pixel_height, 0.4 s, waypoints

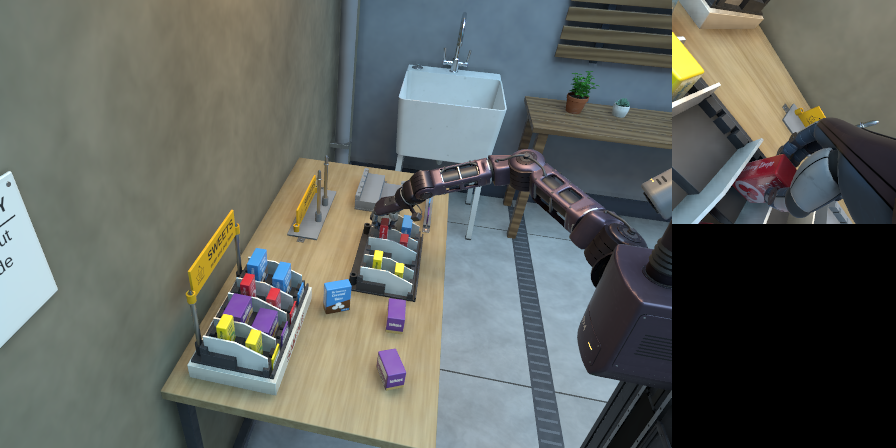R 177 851 1182, 6 97 24, -98 2 19, 19, tips 11 22 104, 20 54 105, 5 54 106, -9 36 47, -18 35 43. Base. Camera 965, 2 58 81, 100 -4 0

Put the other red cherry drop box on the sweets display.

R382230098500500500485t501518495i499492497m499491496r500500500l500500500 B500500500
